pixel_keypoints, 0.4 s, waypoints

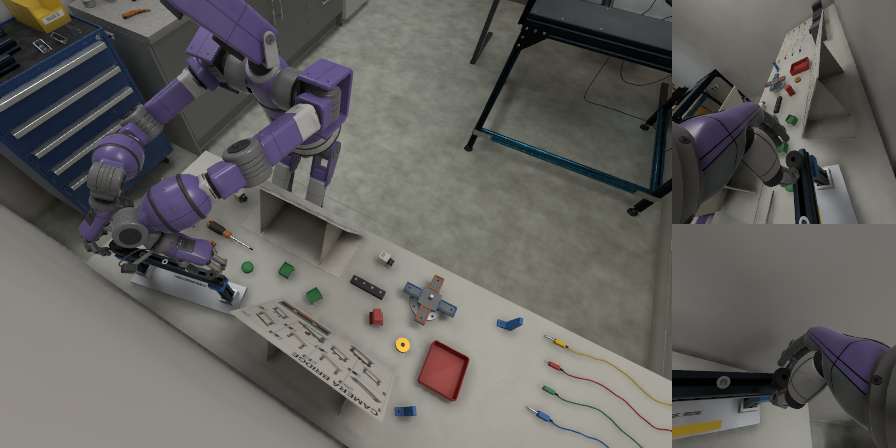R -636 59 957, 2 52 85, -73 59 -35, 40, tips 15 20 125, 24 74 126, 6 74 125, -10 40 66. L -342 122 879, -1 52 85, -100 0 -1, 44, tips 15 -17 124, 23 -76 125, 7 -76 125, -10 -40 66. Base. Camera 1063, 1 -52 -85

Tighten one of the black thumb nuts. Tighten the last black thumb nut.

R254497499287519501273539499t500500500i500499500m500501500r500500500 L354537502361567501382567501t500496500i500502500m500502500r500500500
